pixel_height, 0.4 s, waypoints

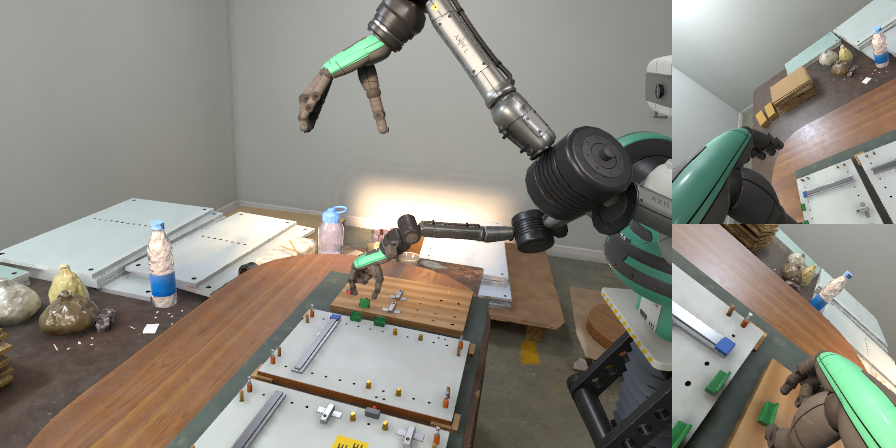R 93 631 1235, 0 100 1, -94 0 35, 23, tips 15 20 124, 15 73 126, 6 43 74, -10 40 66, -21 39 60. L 18 117 802, 0 100 0, 99 0 -16, 96, tips 15 12 123, 21 -106 124, 4 -106 125, -13 -107 122, -28 -104 102. Base. Camera 884, 1 33 94, 100 -2 0

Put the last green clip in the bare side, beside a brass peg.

R364300226501500500499t500500500i500499500m500500500r500500499l500500500 L345123768 B500500500
